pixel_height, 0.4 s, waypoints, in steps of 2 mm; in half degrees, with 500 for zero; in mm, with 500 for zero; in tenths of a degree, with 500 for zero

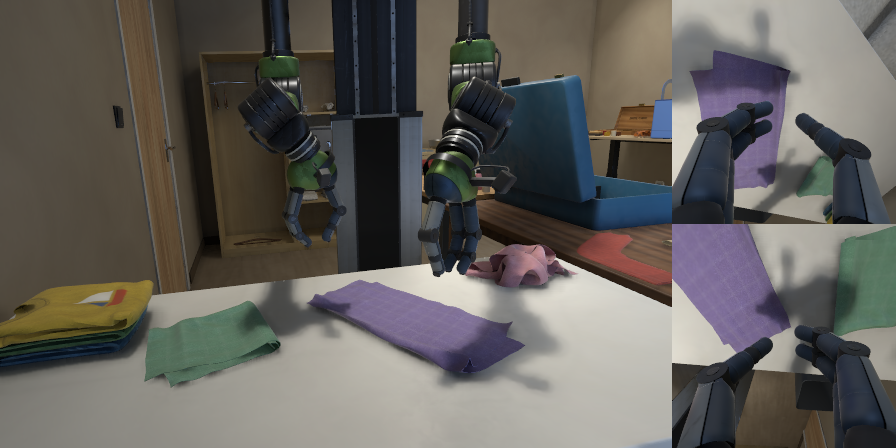R -46 202 750, 0 100 0, -92 0 -39, 24, tips 0 -21 145, 12 20 147, -12 20 147. L 148 202 569, -8 98 -18, -72 -18 -67, 25, tips 0 22 146, 12 -20 146, -12 -20 146. Base. Camera 1149, -1 24 97, 100 4 0

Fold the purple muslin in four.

R315234474500500500501t500499500i500501500m500501500 L458267465505553487499t500500500i500499500m500500500 B500500500
